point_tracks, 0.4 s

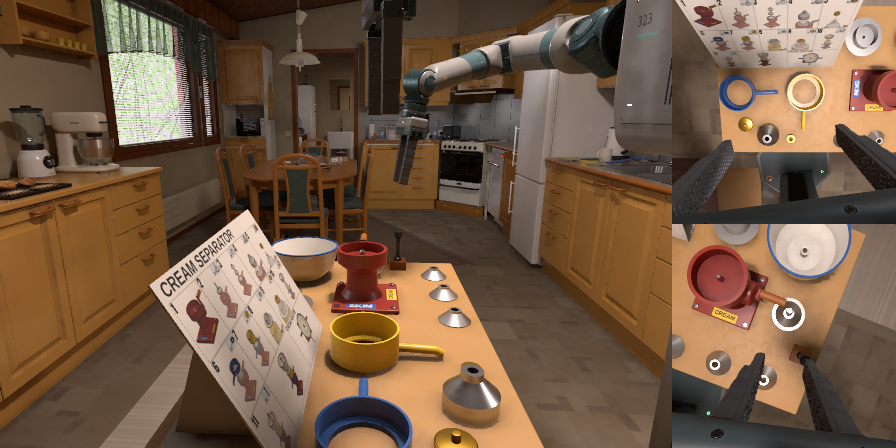R 179 -125 1212, -17 97 20, -14 -22 97, 48. L 69 -177 658, 1 97 24, -6 -24 97, 128. Base. Camera 449, -1 -97 -24
0: (408.4, 134.4, 1.189)
1: (403.1, 179.5, 1.179)
2: (396.3, 176.5, 1.245)
10: (382.1, 19.5, 0.629)
11: (373.8, 106.8, 0.729)
12: (389.8, 104.4, 0.586)
base: (0.000, 0.000, 0.000)

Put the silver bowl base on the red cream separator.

0: (395.9, 174.3, 1.227)
1: (385.9, 217.2, 1.215)
2: (379.1, 212.1, 1.280)
10: (382.2, 19.3, 0.629)
11: (373.9, 106.7, 0.729)
12: (389.9, 104.2, 0.586)
